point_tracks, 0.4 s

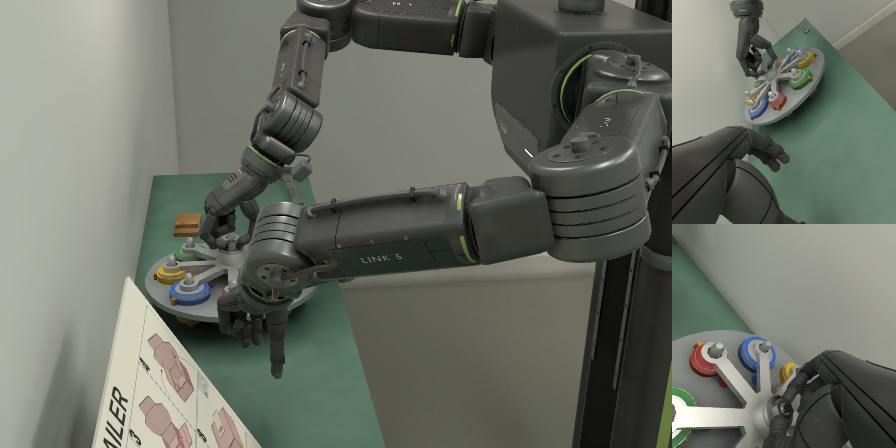R -150 36 1284, 1 92 40, -95 13 -29, 7, tips 15 25 90, 15 53 91, 6 36 55, -8 34 50, -17 34 45. L -84 148 1032, 0 92 39, 46 35 -82, 62, tips 13 -2 105, 20 -77 106, 5 -77 105, -9 -34 55, -18 -33 50. Base. Camera 1419, 1 -92 -39
0: (226.2, 169.1, 1.236)
1: (239.9, 246.4, 1.288)
2: (221.6, 249.0, 1.280)
3: (0.015, 0.025, 0.090)
4: (0.015, 0.053, 0.091)
5: (0.006, 0.036, 0.055)
6: (-0.008, 0.034, 0.050)
7: (-0.017, 0.034, 0.045)
10: (258.9, 257.2, 0.985)
11: (276.5, 368.3, 0.998)
12: (248.6, 335.2, 1.065)
13: (0.013, -0.002, 0.105)
14: (0.020, -0.077, 0.106)
15: (0.005, -0.077, 0.105)
16: (-0.009, -0.034, 0.055)
17: (-0.018, -0.033, 0.050)
base: (0.000, 0.000, 0.000)

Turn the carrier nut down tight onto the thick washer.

0: (227.6, 168.5, 1.235)
1: (239.7, 248.3, 1.279)
2: (222.9, 246.0, 1.286)
6: (-0.008, 0.033, 0.049)
7: (-0.017, 0.034, 0.044)
10: (259.0, 257.4, 0.984)
11: (276.6, 368.6, 0.997)
12: (248.6, 335.3, 1.065)
15: (0.005, -0.077, 0.106)
17: (-0.018, -0.033, 0.049)
